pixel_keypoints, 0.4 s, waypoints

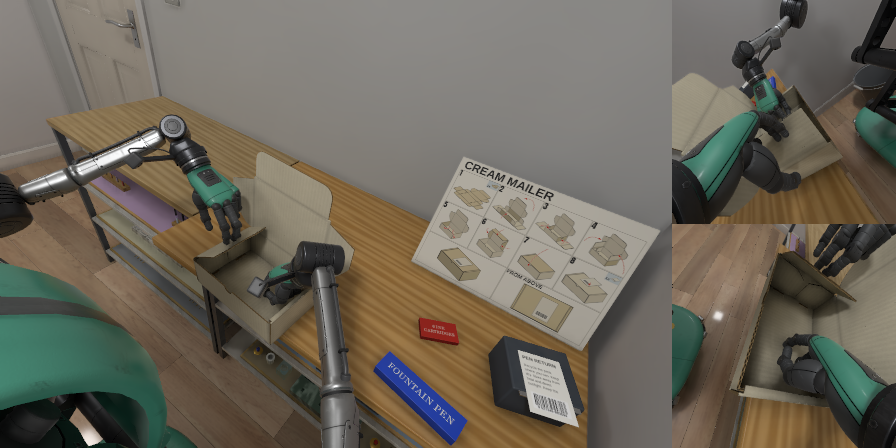R -108 178 678, -4 85 52, -59 -45 67, 0, tips 33 78 95, 29 110 121, 5 40 64, -10 38 59, -22 38 54. L -254 16 700, -1 84 55, -80 -34 50, 58, tips 15 -10 124, 24 -82 125, 6 -84 125, -10 -40 66, -22 -39 60. Base. Camera 1354, 14 -77 -62

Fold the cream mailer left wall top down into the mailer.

R445566521452639509448631510t500500500i497487504m500500500r500500500l500500500 L376442503374504506398526503t500501500i500495500m500498501r500500500l500500500 B500500500
